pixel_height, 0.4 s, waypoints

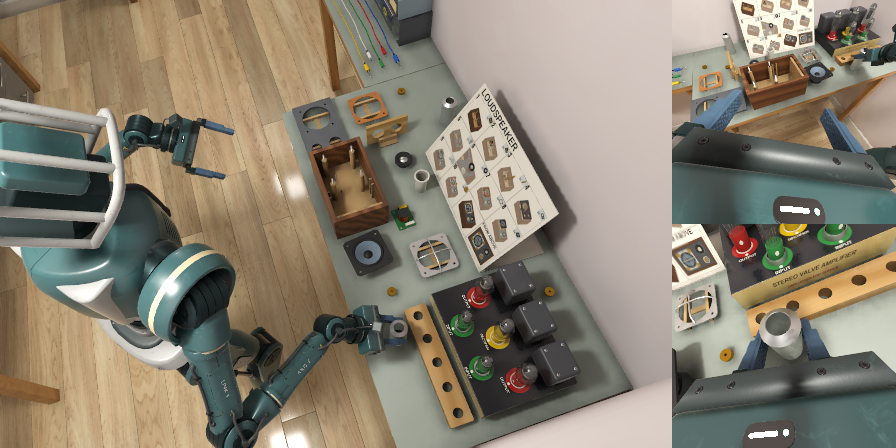R 49 1277 328, 78 62 11, 14 0 -99, 45. L -374 1046 734, 88 48 -4, -16 21 -96, 110. Base. Camera 1351, -8 89 45, 100 9 0

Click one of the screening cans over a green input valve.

R403324128500501500478 L224153304 B500500500
